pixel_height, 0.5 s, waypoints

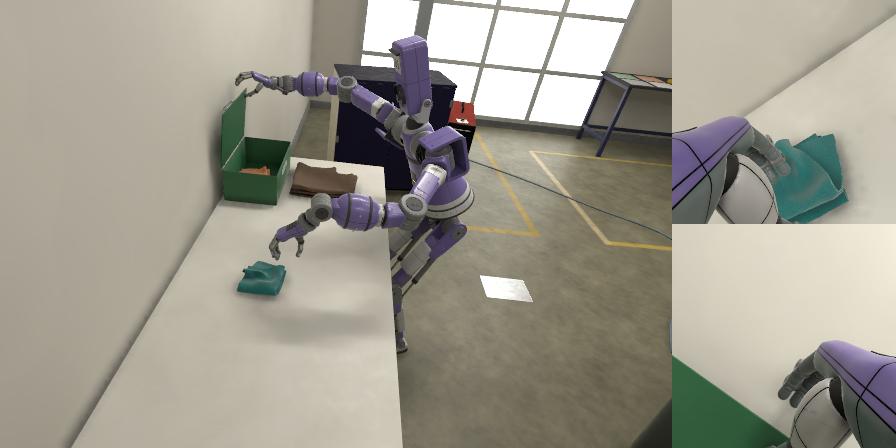R -385 583 1988, -79 56 -25, -53 -83 -17, 50, tips 15 15 124, 21 79 125, 4 79 125, -12 80 122. L -84 865 1133, 3 100 0, 100 -3 -1, 50, tips 15 -15 124, 21 -79 125, 4 -80 125, -12 -80 121. Base. Camera 991, 5 54 84, 100 -9 0

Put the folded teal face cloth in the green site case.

R241088409500500500499t500500500i500500500m500500500r500500500 L280276037499504499501t500501500i500500500m500500500r500500500 B500500500
